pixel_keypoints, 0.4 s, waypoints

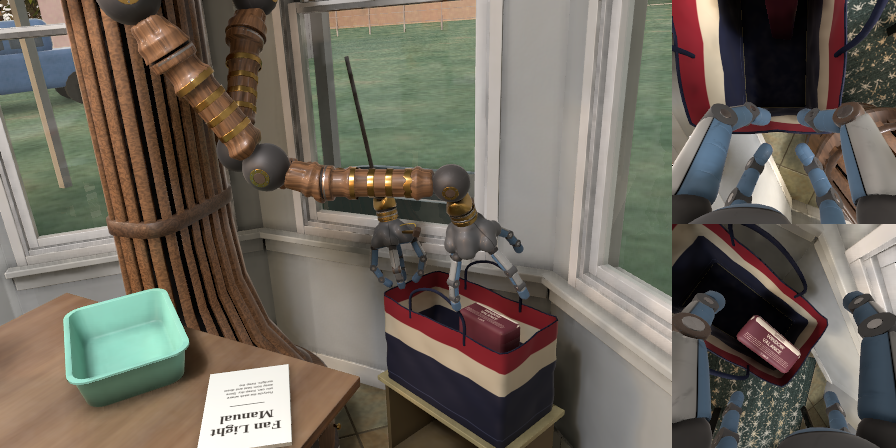R 366 124 1341, 42 75 51, 51 27 -82, 195, tips 0 -110 179, 109 0 179, 0 109 179, -109 0 179. L 192 160 1619, 23 96 15, -16 19 -97, 56, tips 0 38 179, 38 0 179, 0 -38 179, -38 0 179. Camera 1355, -8 -93 -36

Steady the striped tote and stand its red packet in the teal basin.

R635520500619554500684599500 L556537507564599511565590502t500492500i492500500m500508500r508500500
